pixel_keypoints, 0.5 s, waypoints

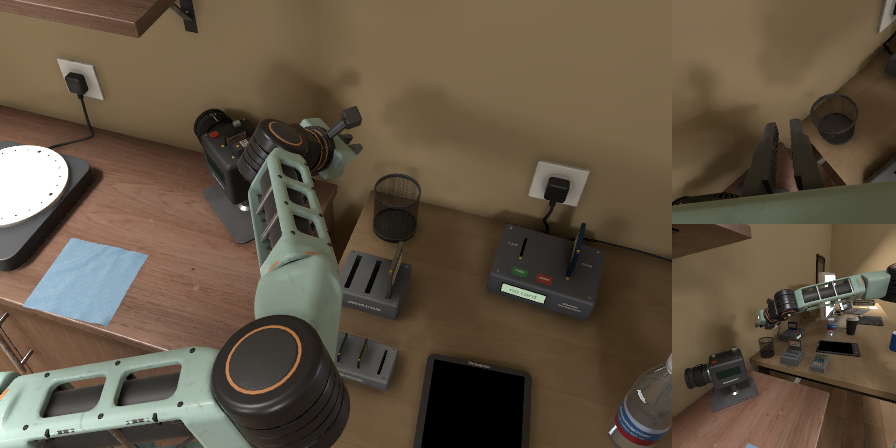R 34 -133 1085, 52 -17 84, 66 70 -27, 13. Camera 912, -1 -67 -74

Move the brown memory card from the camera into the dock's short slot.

R349329545405337533414353525
